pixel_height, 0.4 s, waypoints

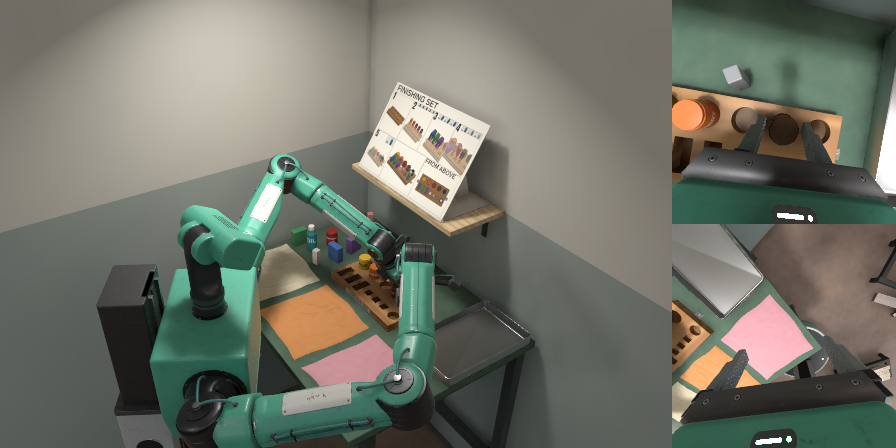R 182 1055 1172, 0 100 0, 5 0 -100, 110. L 191 1255 1590, 32 92 21, 54 0 -84, 52. Base. Camera 1321, -1 54 84, 100 1 0

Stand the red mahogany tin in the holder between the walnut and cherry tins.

R412326267500500500500 L390269104498497503503 B500500500
